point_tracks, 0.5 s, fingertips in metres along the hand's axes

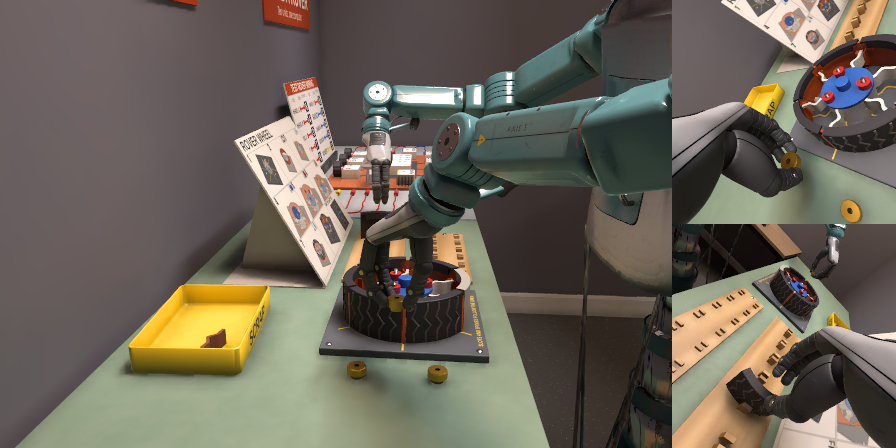R 99 -62 1276, 2 96 27, -14 27 -95, 24, tips 15 27 125, 24 66 125, 7 66 125. L 78 93 741, 3 96 27, 77 15 -62, 16, tips 15 -32 124, 24 -63 125, 6 -64 124. Base. Camera 387, -2 -96 -27
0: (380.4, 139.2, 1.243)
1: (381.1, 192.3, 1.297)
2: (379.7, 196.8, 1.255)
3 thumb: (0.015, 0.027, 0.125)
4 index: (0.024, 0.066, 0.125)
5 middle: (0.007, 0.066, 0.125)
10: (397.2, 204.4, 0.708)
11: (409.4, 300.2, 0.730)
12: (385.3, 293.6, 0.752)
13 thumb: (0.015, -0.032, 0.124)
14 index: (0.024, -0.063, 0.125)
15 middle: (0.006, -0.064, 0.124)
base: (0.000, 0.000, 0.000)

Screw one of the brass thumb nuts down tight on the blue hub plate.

0: (380.2, 139.3, 1.244)
1: (381.0, 192.4, 1.297)
2: (379.7, 196.9, 1.255)
3 thumb: (0.015, 0.028, 0.125)
4 index: (0.023, 0.067, 0.125)
10: (395.9, 172.8, 0.827)
11: (403.0, 253.3, 0.860)
12: (388.2, 253.5, 0.861)
13 thumb: (0.017, -0.049, 0.118)
14 index: (0.023, -0.055, 0.122)
15 middle: (0.006, -0.055, 0.121)
